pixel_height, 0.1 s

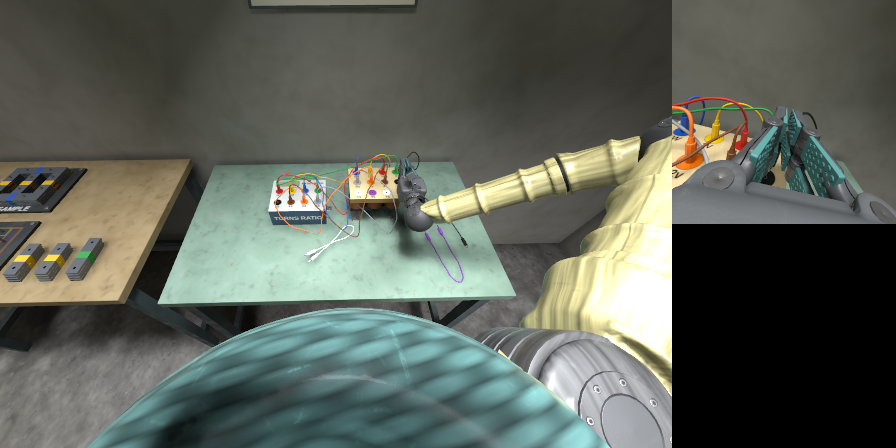R 241 578 690, -2 0 100, 100 0 2, 5. Base. Head -16 53. Camera 810, 0 80 60, 100 0 0

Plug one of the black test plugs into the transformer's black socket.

R403166230500500500495 B500500500 E500500
